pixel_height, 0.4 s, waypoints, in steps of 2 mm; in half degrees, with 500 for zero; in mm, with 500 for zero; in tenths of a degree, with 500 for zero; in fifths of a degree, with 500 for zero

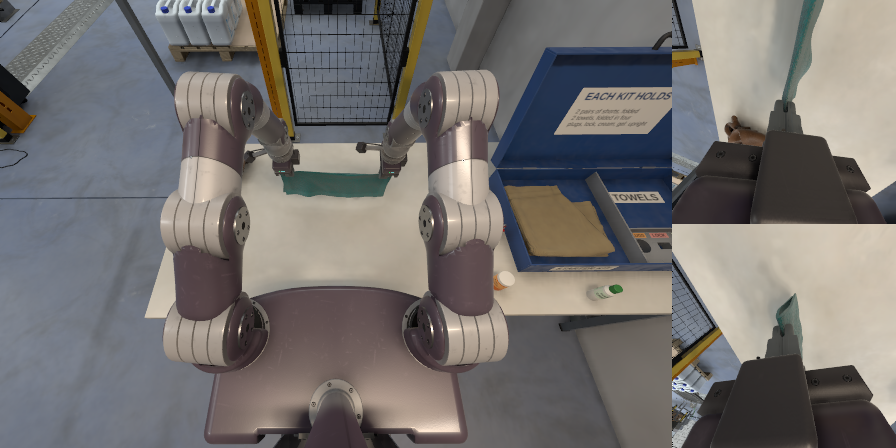R 153 689 546, -2 97 23, 1 23 -97, 4. L -150 686 552, 2 97 24, 0 24 -97, 4. Base. Head 0 62. Camera 1667, 0 88 47, 100 0 0

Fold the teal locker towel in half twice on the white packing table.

R381180473507500500496 L290178474506500500496
